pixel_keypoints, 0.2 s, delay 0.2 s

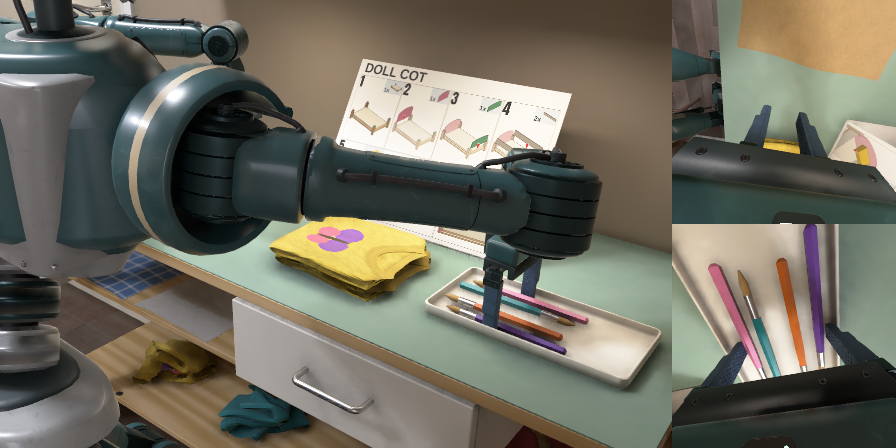R 252 120 1072, -2 91 41, -63 31 -71, 110. L -182 -107 1288, -1 91 42, 65 -31 70, 36. Base. Camera 568, 1 -91 -41

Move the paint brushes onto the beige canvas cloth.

R680509501681606484658636520 B500500500
